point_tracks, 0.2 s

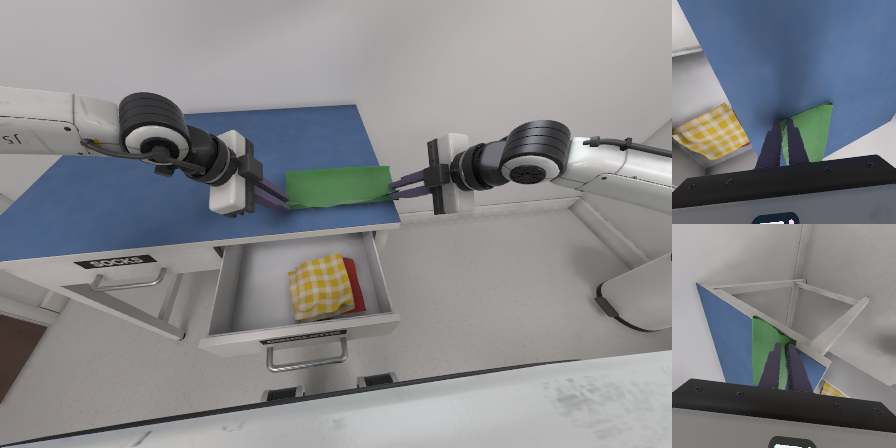R 136 -76 520, -43 5 90, 10 100 -1, 12. L -117 -47 498, 35 24 91, -12 -95 29, 11. Base. Head -7 52. Camera 1147, 0 -62 -78
0: (439.3, 177.6, 0.412)
1: (394.1, 182.5, 0.520)
2: (395.5, 196.5, 0.520)
10: (241.6, 178.9, 0.389)
11: (280.8, 195.0, 0.503)
12: (281.5, 208.3, 0.494)
base: (0.000, 0.000, 0.000)
head: (-0.121, 0.902)

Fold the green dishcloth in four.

0: (439.6, 176.0, 0.412)
1: (394.5, 182.7, 0.520)
2: (396.1, 196.7, 0.519)
10: (242.2, 178.2, 0.389)
11: (281.3, 195.3, 0.503)
12: (281.9, 208.5, 0.493)
